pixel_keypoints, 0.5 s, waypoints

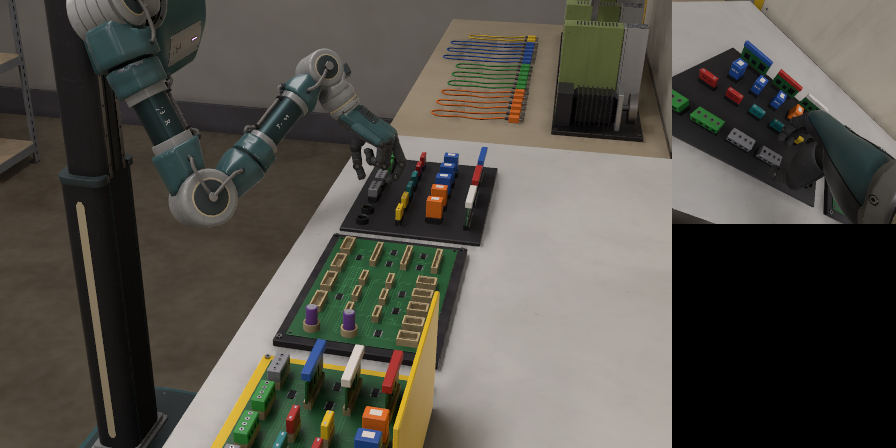R 76 -94 1643, 0 90 44, 97 11 -23, 39, tips 15 20 124, 24 74 125, 6 73 125, -10 40 66, -22 39 60. Base. Camera 697, 0 -90 -44

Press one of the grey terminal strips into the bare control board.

R540339506525427505552431506t500503500i500498500m500498500r500500500l500500500 B500500500
